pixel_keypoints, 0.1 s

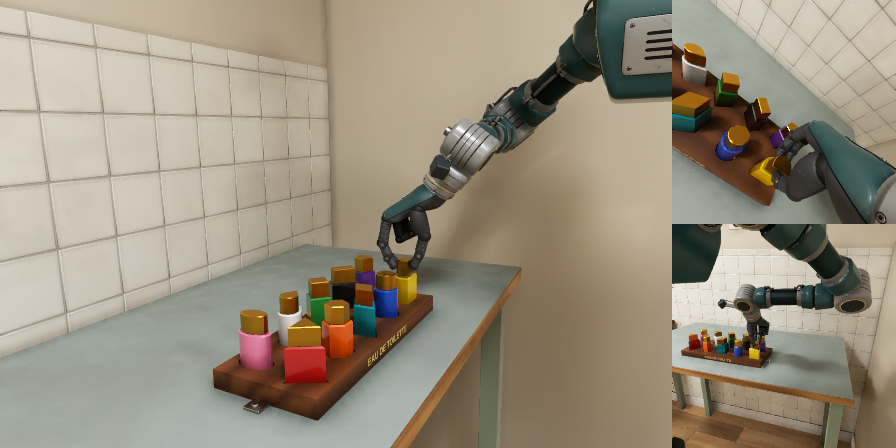R 119 65 849, 3 98 18, -89 -6 46, 19, tips 15 30 124, 24 64 125, 6 64 125, -10 43 56, -22 42 51. Base. Camera 316, -3 -98 -18

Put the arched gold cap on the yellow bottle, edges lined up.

R566456501574560505559558497t500501500i500500500m500500500r500500500l500500500 B500500500
